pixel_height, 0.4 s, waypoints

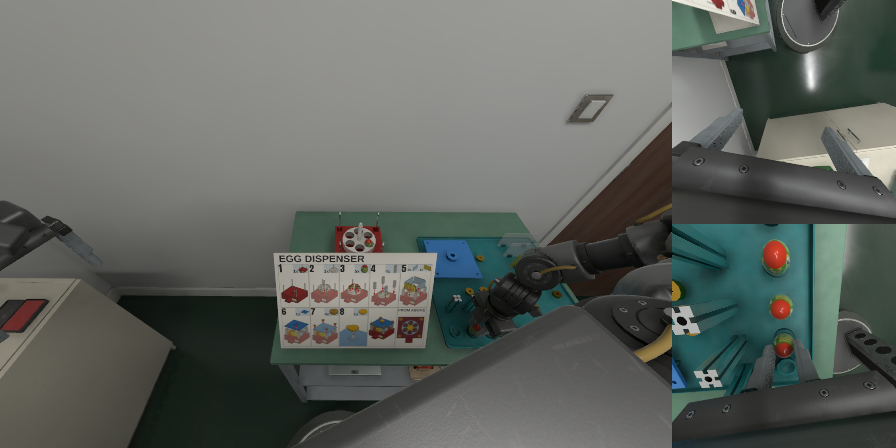R 414 728 272, 0 100 0, 13 0 -99, 27. L -403 315 166, 0 100 0, -39 0 -92, 110. Base. Camera 775, 0 73 69, 100 0 0

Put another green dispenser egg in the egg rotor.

R472279183500469500495 L046291461 B500500500
